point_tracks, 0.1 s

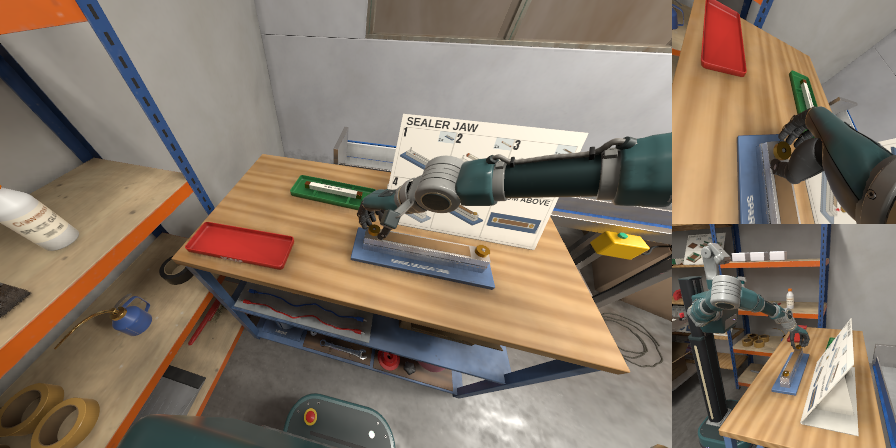R 93 14 560, 0 66 75, -66 -56 50, 33, tips 15 23 124, 20 71 125, 4 70 125, -13 71 121, -28 73 109. Base. Camera 515, 0 -66 -75
0: (379.3, 191.7, 0.470)
1: (380.5, 234.6, 0.547)
2: (364.8, 222.5, 0.573)
3: (0.015, 0.023, 0.124)
4: (0.020, 0.071, 0.125)
5: (0.004, 0.070, 0.125)
6: (-0.013, 0.071, 0.121)
7: (-0.028, 0.073, 0.109)
base: (0.000, 0.000, 0.000)

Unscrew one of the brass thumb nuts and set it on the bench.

0: (379.8, 191.6, 0.471)
1: (378.8, 235.6, 0.546)
2: (366.7, 221.5, 0.576)
4: (0.020, 0.070, 0.125)
